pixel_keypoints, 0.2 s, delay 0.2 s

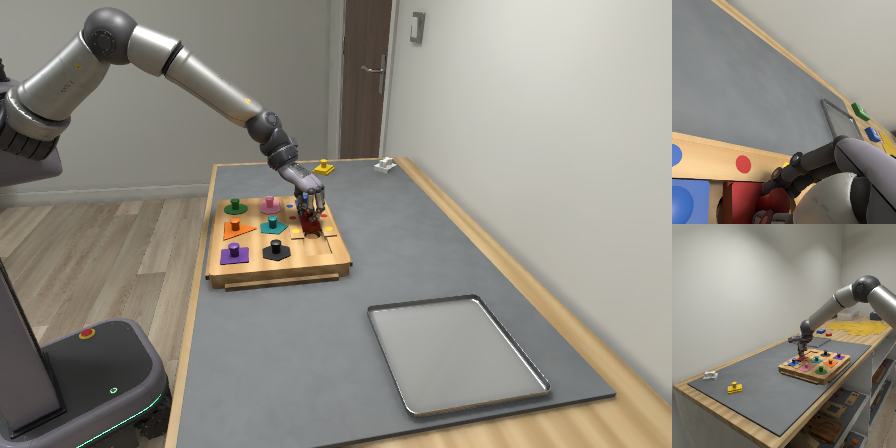R -56 -20 846, -1 89 46, 85 25 -46, 11, tips 13 26 105, 20 49 106, 5 50 106, -9 34 55. Base. Camera 1250, 3 -88 -48

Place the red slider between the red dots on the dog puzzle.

R470398519467477515477480519t500502499i499498499m500499499r500500499
